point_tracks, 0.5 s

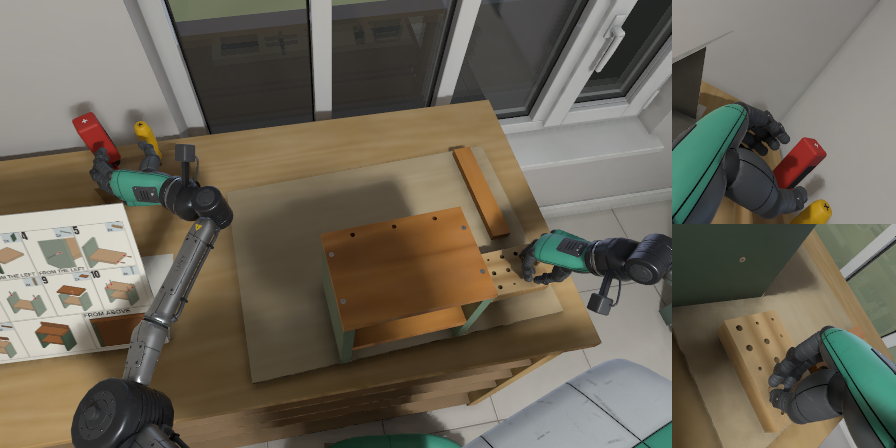R 380 99 881, -1 51 86, -74 -58 33, 1, tips 15 38 124, 24 52 125, 6 55 125, -10 41 65, -22 39 59. L -381 -131 826, -45 -65 62, 89 -30 34, 52, tips 15 -13 124, 21 -80 125, 4 -81 125, -13 -81 121, -27 -82 109. Base. Camera 880, 1 -50 -87
0: (560.2, 245.8, 0.777)
1: (538.0, 278.1, 0.877)
2: (528.5, 271.4, 0.884)
3: (0.015, 0.038, 0.124)
4: (0.024, 0.052, 0.125)
5: (0.006, 0.055, 0.125)
6: (-0.010, 0.041, 0.065)
7: (-0.022, 0.039, 0.059)
10: (134.9, 190.6, 0.752)
11: (143.5, 145.4, 0.838)
12: (101.4, 155.2, 0.814)
13: (0.015, -0.013, 0.124)
14: (0.021, -0.080, 0.125)
15: (0.004, -0.081, 0.125)
16: (-0.013, -0.081, 0.121)
17: (-0.027, -0.082, 0.109)
base: (0.000, 0.000, 0.000)

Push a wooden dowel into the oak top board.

0: (560.8, 222.4, 0.731)
1: (537.2, 259.3, 0.832)
2: (527.3, 252.5, 0.838)
3: (0.015, 0.039, 0.124)
6: (-0.010, 0.040, 0.065)
7: (-0.022, 0.039, 0.058)
10: (134.9, 190.5, 0.752)
11: (143.5, 145.3, 0.838)
12: (101.4, 155.1, 0.814)
15: (0.004, -0.080, 0.125)
